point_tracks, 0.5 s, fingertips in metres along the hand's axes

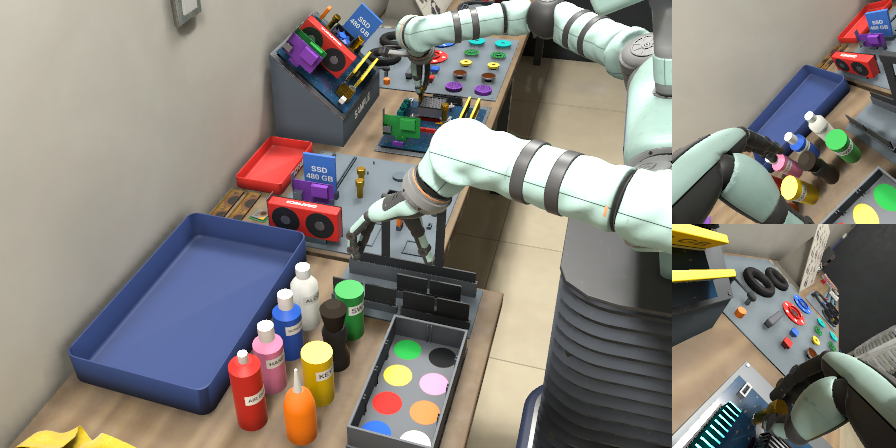R 210 -340 1789, 4 81 58, 37 -55 75, 13, tips 12 26 104, 20 51 105, 4 52 105. L 78 41 979, 9 82 57, 94 12 -33, 81, tips 13 10 103, 18 -89 104, 3 -90 105. Base. Camera 841, -4 -81 -58
0: (420.8, 40.3, 1.719)
1: (417.3, 89.3, 1.777)
2: (421.0, 83.9, 1.801)
3 thumb: (0.012, 0.026, 0.104)
4 index: (0.020, 0.051, 0.105)
5 middle: (0.004, 0.052, 0.105)
10: (387.2, 177.8, 0.911)
11: (428.1, 258.0, 0.963)
12: (357.0, 248.3, 0.995)
13 thumb: (0.013, 0.010, 0.103)
14 index: (0.018, -0.089, 0.104)
15 middle: (0.003, -0.090, 0.105)
base: (0.000, 0.000, 0.000)

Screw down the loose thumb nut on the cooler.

0: (420.8, 40.3, 1.718)
1: (424.9, 89.2, 1.774)
2: (414.4, 83.9, 1.802)
3 thumb: (0.013, 0.023, 0.105)
4 index: (0.020, 0.054, 0.104)
5 middle: (0.004, 0.055, 0.105)
10: (388.7, 176.9, 0.911)
11: (429.5, 257.1, 0.962)
12: (358.2, 247.4, 0.995)
